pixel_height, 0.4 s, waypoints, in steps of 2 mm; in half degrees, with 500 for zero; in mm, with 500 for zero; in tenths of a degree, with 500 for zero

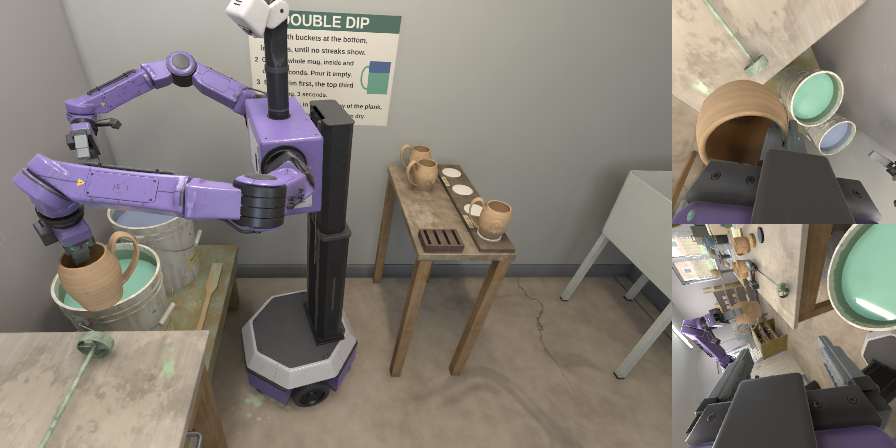R -675 538 949, 39 45 -80, -19 89 41, 94. L -499 530 574, -24 95 22, -70 -32 63, 10. Base. Camera 1629, 3 60 80, 100 -5 0

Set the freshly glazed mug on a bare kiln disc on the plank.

R089165546500500500500 L079252551501501501490 B500500614
